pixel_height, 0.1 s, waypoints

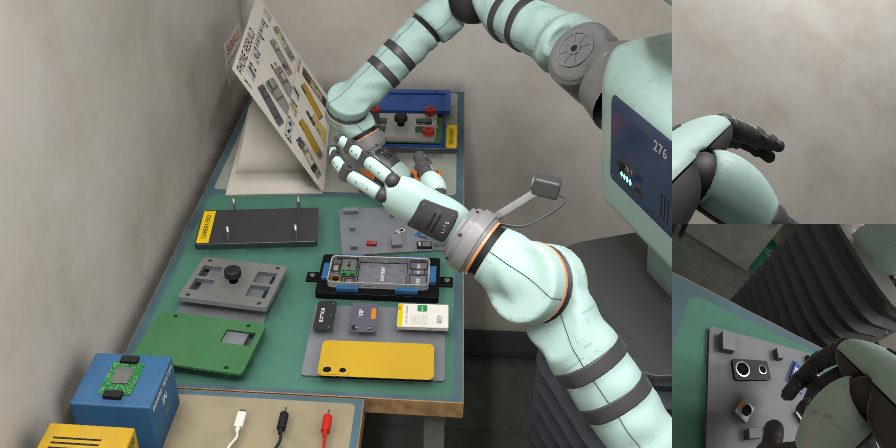R 76 842 1398, 0 100 0, 78 0 -63, 11, tips 14 23 90, 15 56 92, 6 37 62. L 29 420 800, -37 -17 91, 83 39 40, 81, tips 13 10 103, 18 -89 104, 3 -89 105. Base. Camera 872, -2 53 85, 100 4 0

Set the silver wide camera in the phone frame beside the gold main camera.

R397204027500499500501t500499500i500500500m500500500 L381152452500500500500 B500500500
